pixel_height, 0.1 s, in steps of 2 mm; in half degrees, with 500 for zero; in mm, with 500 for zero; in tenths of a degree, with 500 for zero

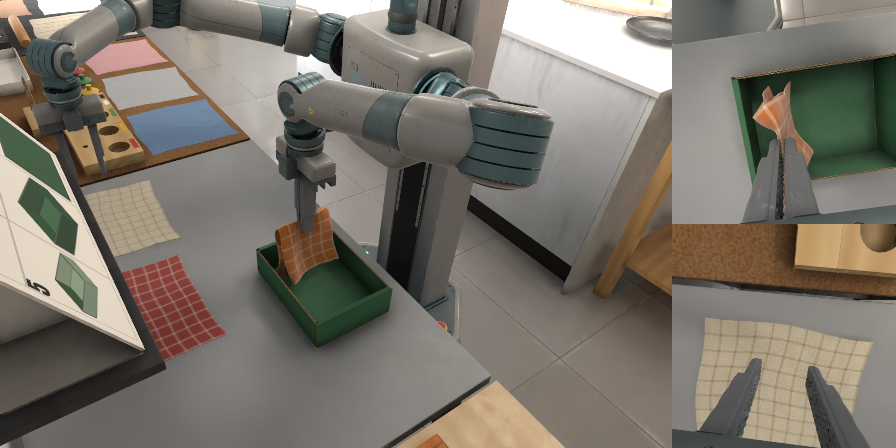R -534 676 984, 1 100 0, 86 -1 50, 50. L -32 633 765, 1 100 -2, 56 -2 -83, 3. Base. Camera 1549, 3 64 77, 100 -4 0

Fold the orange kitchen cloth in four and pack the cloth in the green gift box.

R087169436500500500500 L304221460502500501497 B500500500
